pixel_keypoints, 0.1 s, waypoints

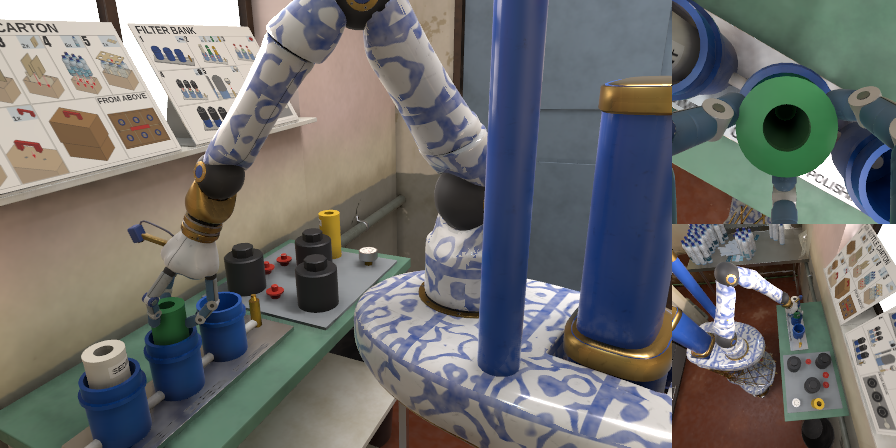R -270 147 812, -38 88 29, 44 -10 89, 52, tips 0 -34 146, 32 18 146, -27 16 146. Base. Camera 541, -5 -94 -32

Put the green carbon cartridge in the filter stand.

R359548505324648513349634497t501521492i474479487m515491494 B500500500
